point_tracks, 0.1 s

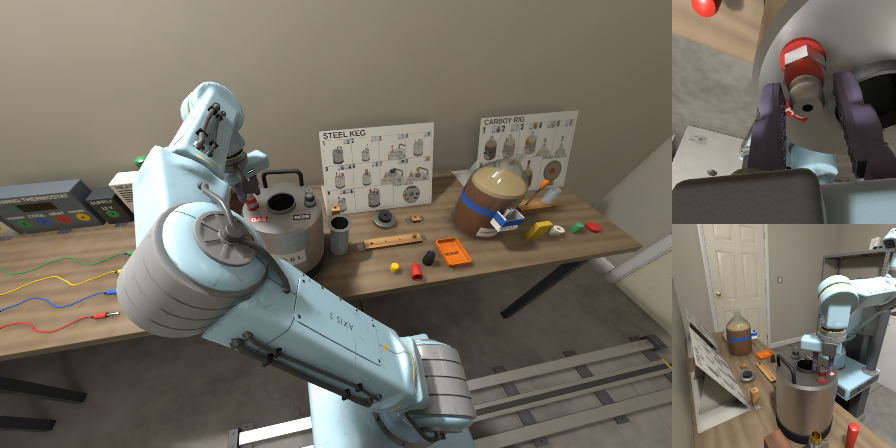R -221 -66 562, 0 69 73, 67 -54 51, 29. Camera 633, 0 -68 -73
0: (226.1, 150.0, 0.475)
1: (234.0, 200.6, 0.550)
2: (251.7, 190.8, 0.575)

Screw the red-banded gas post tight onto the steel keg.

0: (228.0, 150.3, 0.473)
1: (239.1, 202.6, 0.544)
2: (250.2, 189.9, 0.576)
